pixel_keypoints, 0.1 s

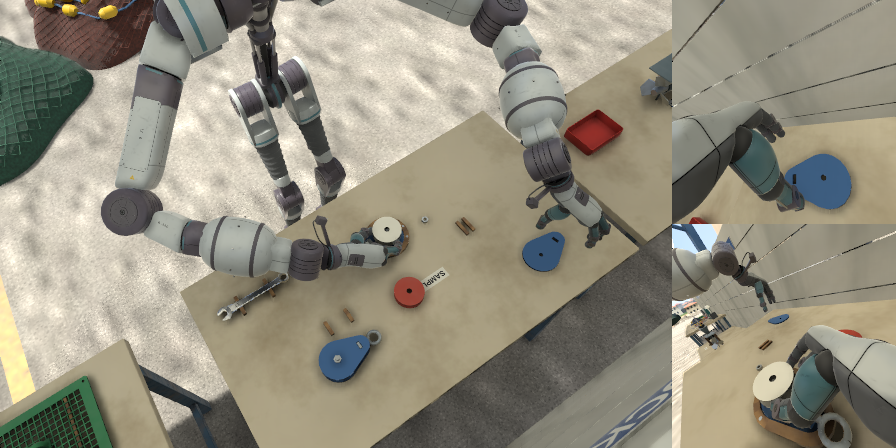R 129 37 1327, 44 -35 83, 87 38 -31, 34, tips 22 21 150, 22 96 149, 9 55 79. L 589 21 1235, 9 49 87, -90 -33 28, 102, tips 21 3 153, 30 -119 155, 6 -119 155. Base. Camera 1227, -9 -49 -87

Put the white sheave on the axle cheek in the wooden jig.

R528545505539516502551523506t502526494i504474493m500500500 L744474501704500500750522502t500499500i500499500m500499500 B500500500
